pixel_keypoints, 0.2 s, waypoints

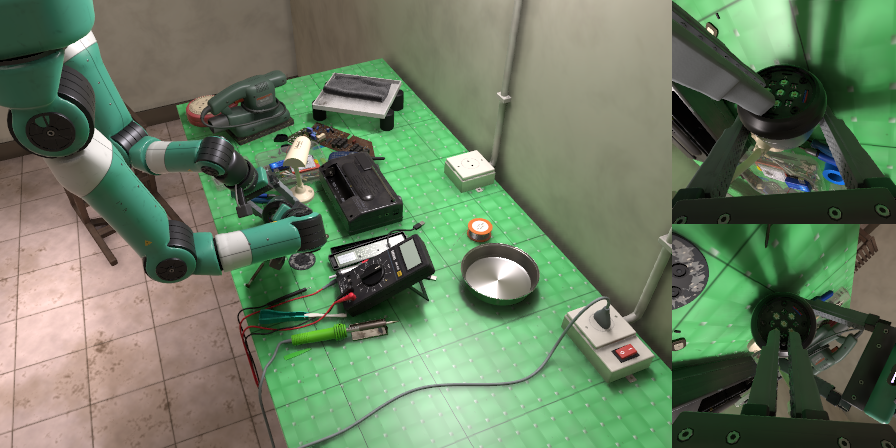R -113 -19 1305, -26 -14 96, -79 -54 -29, 8. L -126 -33 1358, 44 40 80, -87 40 27, 69. Base. Camera 923, -5 -73 -68

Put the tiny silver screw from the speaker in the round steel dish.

R457496500451490500443481501 L414442502428490501458467503 B500500500
